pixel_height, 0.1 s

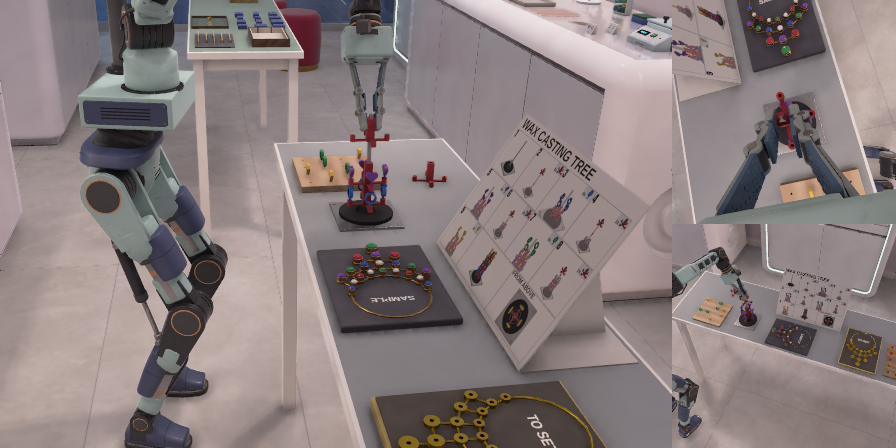R 82 448 1418, 7 88 -47, -99 0 -16, 15. Base. Camera 658, 1 43 90, 100 -3 0

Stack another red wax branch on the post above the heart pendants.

R368137174500500500496 B500500500
